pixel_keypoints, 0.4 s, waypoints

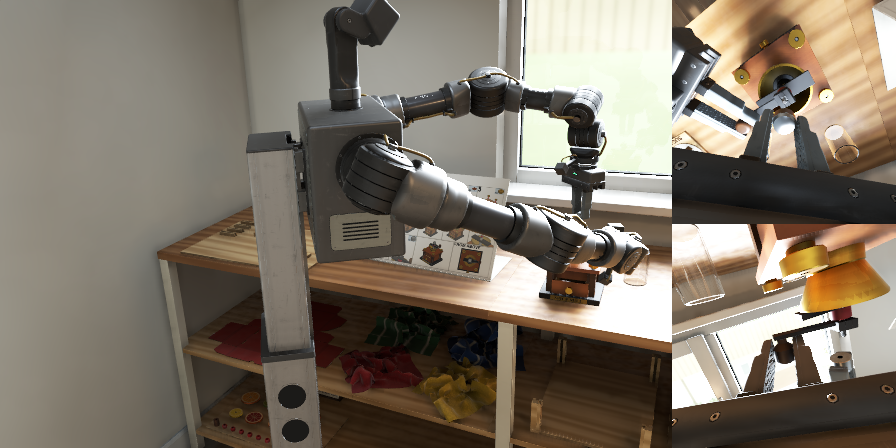R 692 27 1588, 20 -19 96, -98 -6 19, 20. L 636 -30 1605, 6 95 32, -29 -29 91, 25. Base. Camera 755, -6 -94 -33

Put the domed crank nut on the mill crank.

R777528500770513501761513499 L745414500739480493745483507 B500500500
